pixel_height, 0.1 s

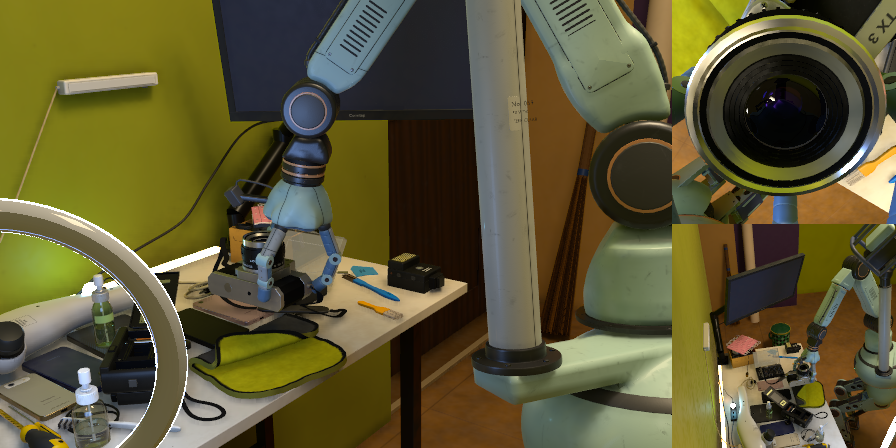R -77 357 985, -16 98 6, 51 3 86, 86, tips 0 -59 146, 48 31 147, -32 20 146. Camera 466, -1 27 96, 100 3 0

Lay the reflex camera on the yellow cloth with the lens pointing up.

R296297093501492502485t500536494i459473488m536476479
